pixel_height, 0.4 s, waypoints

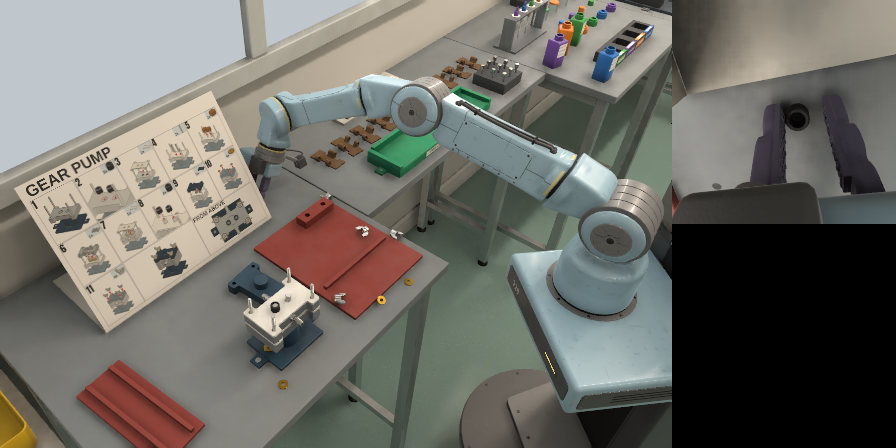R -175 868 1036, -29 90 -33, -75 0 66, 26. Base. Camera 884, 0 68 73, 100 0 0

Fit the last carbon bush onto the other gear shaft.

R258193016500500500474 B500500500
